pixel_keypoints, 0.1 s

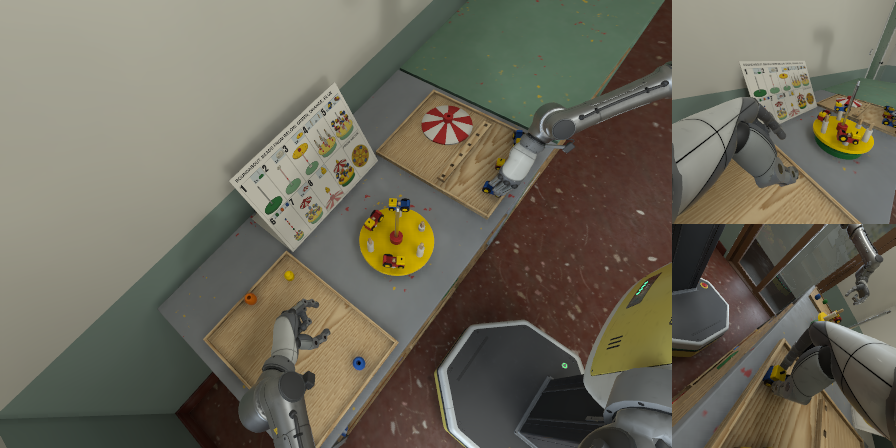R 488 -106 1087, -12 35 93, -54 76 -36, 8, tips 15 32 134, 17 65 136, 7 47 77, -11 43 68. L -38 220 842, 62 -4 78, 42 86 -29, 31, tips 13 -18 134, 17 -84 135, 7 -47 80, -11 -44 71. Base. Camera 1013, -13 -44 -89

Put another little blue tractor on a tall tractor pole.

R686414493663441493660447496t501515496i502485495m500500498r500500497 L445661500488657499477622501t500500500i500500501m500500500r500500500 B500500500
